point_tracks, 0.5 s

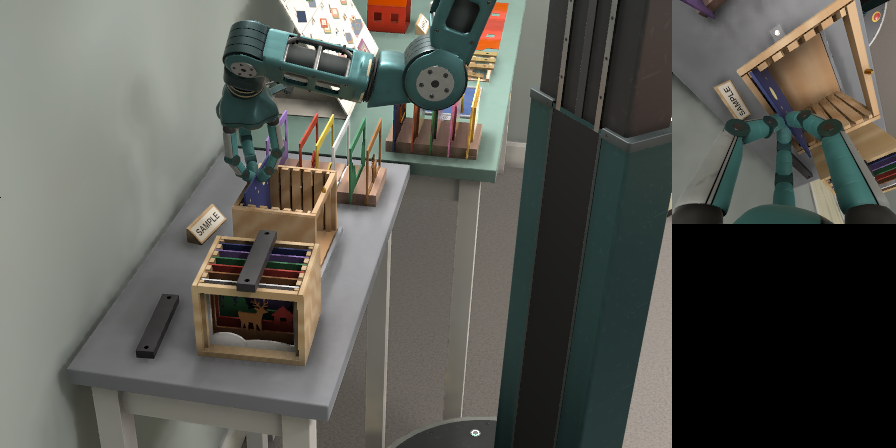R -130 -82 1577, 6 86 51, 29 47 -83, 0, tips 0 -7 151, 9 5 153, -6 3 152. Base. Camera 1673, 0 -86 -51
0: (245.4, 102.1, 1.516)
1: (252.0, 168.8, 1.585)
2: (254.7, 174.2, 1.568)
3: (0.000, -0.007, 0.151)
4: (0.009, 0.005, 0.153)
5: (-0.006, 0.003, 0.152)
base: (0.000, 0.000, 0.000)

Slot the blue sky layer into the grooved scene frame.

0: (245.7, 102.7, 1.516)
1: (252.1, 169.3, 1.585)
2: (254.9, 174.7, 1.569)
3: (0.000, -0.008, 0.149)
4: (0.003, 0.001, 0.147)
5: (-0.003, 0.002, 0.147)
